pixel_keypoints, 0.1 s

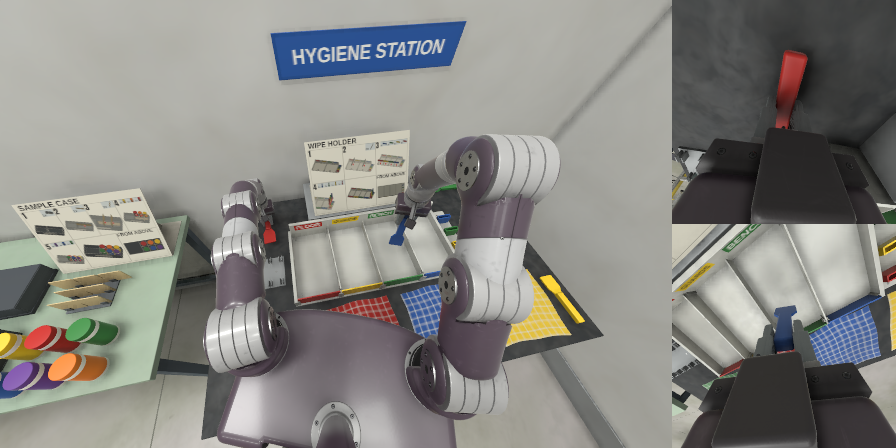R 232 -12 759, 2 47 88, 99 12 -9, 27. L -316 -9 1033, 0 58 82, 96 -22 16, 23. Base. Camera 867, 0 -58 -82

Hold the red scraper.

R577464499562492499573495500 L423469463433492469426494471 B500500500
